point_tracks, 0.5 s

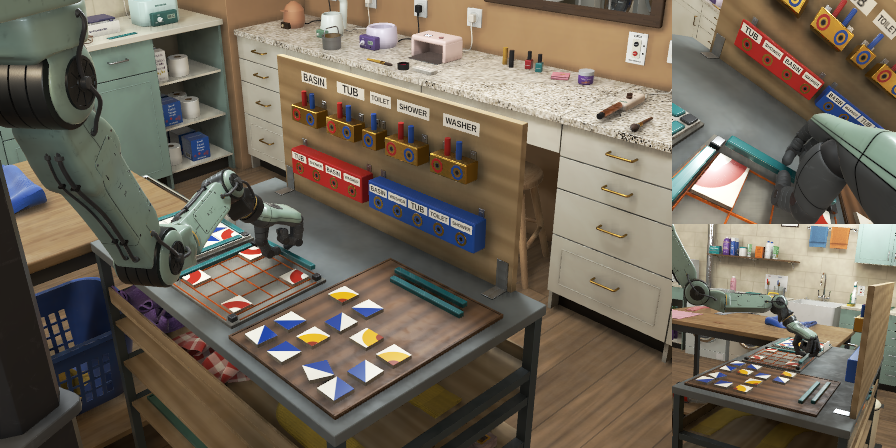R -121 67 1794, 13 85 52, 79 -40 46, 3, tips 22 41 129, 24 71 131, 8 54 76, -13 51 67. Base. Camera 893, -4 -89 -45
0: (274.2, 207.5, 1.732)
1: (278.8, 253.7, 1.789)
2: (286.8, 249.7, 1.800)
3: (0.022, 0.041, 0.129)
4: (0.024, 0.071, 0.131)
5: (0.008, 0.054, 0.076)
6: (-0.013, 0.051, 0.067)
base: (0.000, 0.000, 0.000)

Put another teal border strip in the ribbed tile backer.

0: (275.5, 214.2, 1.739)
1: (280.2, 260.0, 1.796)
2: (287.4, 256.5, 1.805)
3: (0.023, 0.052, 0.124)
4: (0.026, 0.061, 0.126)
6: (-0.013, 0.051, 0.068)
base: (0.000, 0.000, 0.001)
